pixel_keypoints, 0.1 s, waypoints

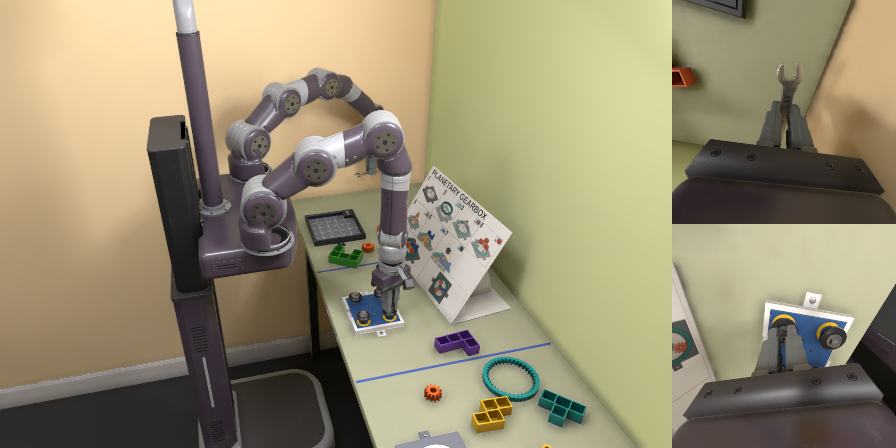R 145 219 1513, 2 85 52, -83 31 -47, 12. L 130 -199 2074, 2 85 52, -29 -49 82, 13. Base. Camera 1040, -2 -85 -52

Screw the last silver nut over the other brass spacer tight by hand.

R554566500556620493549619506 L535373500533417497534420502 B500500500
